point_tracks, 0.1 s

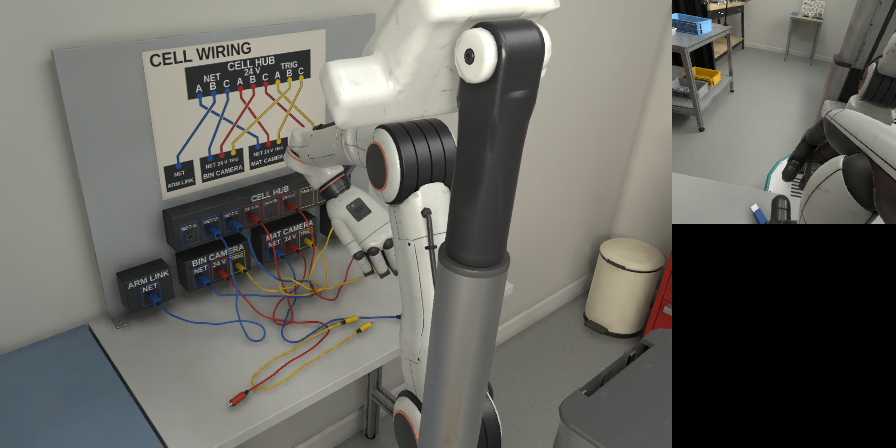R 124 84 1186, 37 70 61, 48 42 -77, 8, tips 25 46 155, 25 88 157, 9 62 105, -14 57 94, -30 56 85. Base. Camera 772, 1 -88 -47
0: (377.1, 222.9, 1.113)
1: (392.6, 261.3, 1.197)
2: (400.4, 267.9, 1.175)
3: (0.025, 0.046, 0.155)
4: (0.025, 0.088, 0.157)
5: (0.009, 0.062, 0.105)
6: (-0.014, 0.057, 0.094)
7: (-0.030, 0.056, 0.085)
base: (0.000, 0.000, 0.000)

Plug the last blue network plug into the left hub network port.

0: (373.6, 248.7, 1.151)
1: (392.3, 287.1, 1.226)
2: (397.1, 294.5, 1.202)
3: (0.025, 0.046, 0.154)
4: (0.025, 0.087, 0.157)
6: (-0.014, 0.057, 0.093)
